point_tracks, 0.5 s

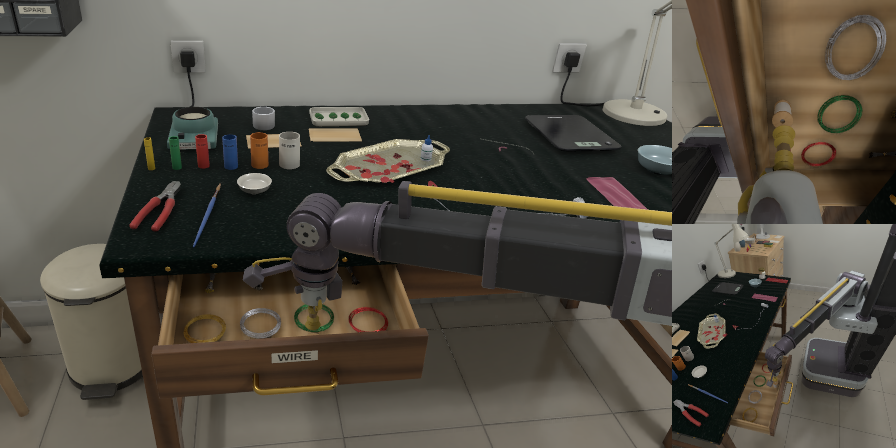R -37 161 915, -4 85 53, -39 -50 77, 0. Camera 695, 4 -85 -53
0: (313.6, 262.9, 0.851)
1: (314.1, 327.7, 0.907)
2: (309.6, 319.7, 0.923)

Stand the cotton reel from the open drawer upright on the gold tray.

0: (313.3, 279.8, 0.867)
1: (313.9, 342.3, 0.924)
2: (309.5, 334.2, 0.939)
